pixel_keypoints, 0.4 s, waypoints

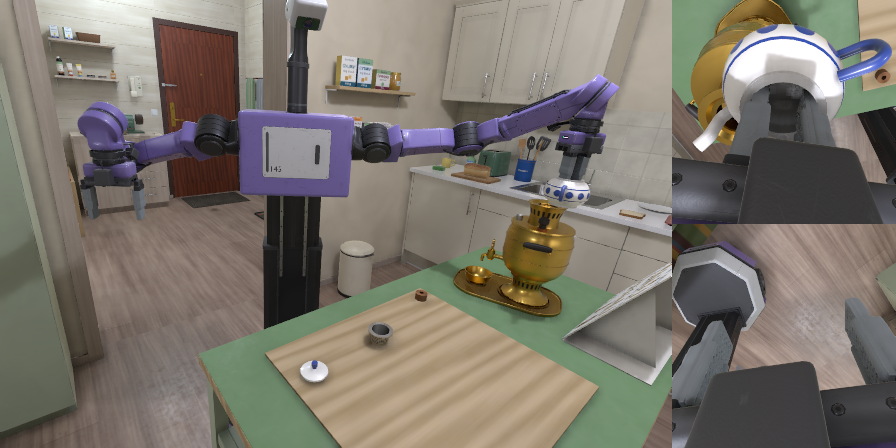R -527 -25 847, -6 94 34, -99 -2 -14, 94. L 610 -114 918, -6 94 34, -98 1 -20, 24. Base. Camera 578, 6 -94 -34

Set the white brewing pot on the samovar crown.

R275409500 L744362500723432499739433501 B500500526
